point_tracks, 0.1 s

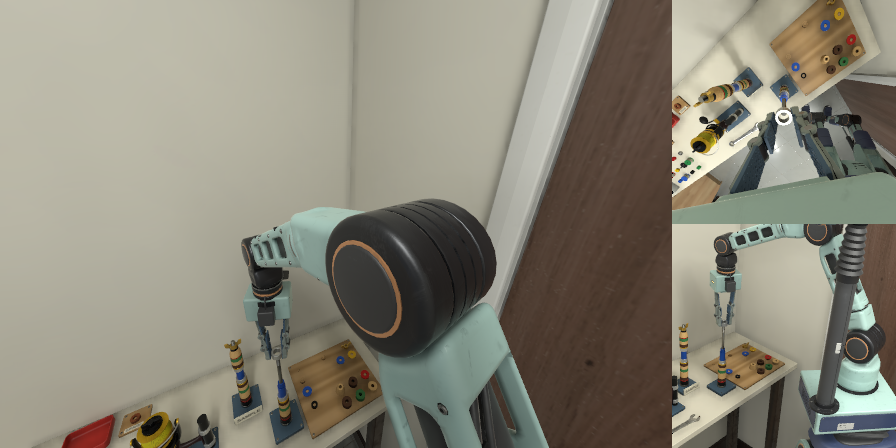R -149 312 560, 0 93 38, 99 -4 10, 27. Base. Camera 799, 0 -93 -38
0: (270.2, 310.6, 0.514)
1: (265.8, 348.8, 0.558)
2: (284.8, 347.1, 0.562)
base: (0.000, 0.000, 0.000)

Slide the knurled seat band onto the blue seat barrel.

0: (270.7, 312.6, 0.517)
1: (268.2, 350.2, 0.561)
2: (283.2, 348.9, 0.565)
